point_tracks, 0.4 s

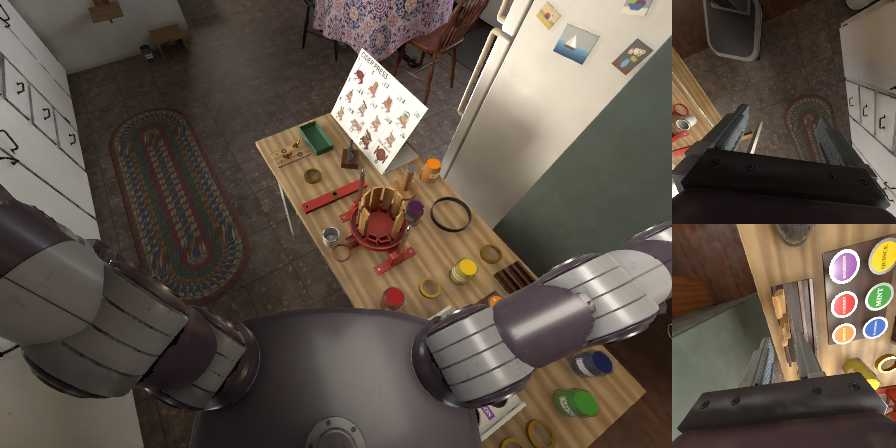R 671 176 810, 0 51 86, -89 40 -23, 32. L -438 123 611, 0 50 86, -100 0 0, 94. Base. Camera 962, 0 -50 -87
0: (621.4, 272.2, 0.706)
1: (591.6, 284.2, 0.816)
2: (578.2, 292.9, 0.804)
10: (74.8, 260.1, 0.507)
11: (90.5, 283.6, 0.611)
12: (146.9, 283.8, 0.611)
base: (0.000, 0.000, 0.000)

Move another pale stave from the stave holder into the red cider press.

0: (614.3, 275.9, 0.725)
1: (585.9, 286.7, 0.835)
2: (572.8, 295.4, 0.823)
10: (74.8, 260.1, 0.507)
11: (90.6, 283.6, 0.611)
12: (146.9, 283.8, 0.611)
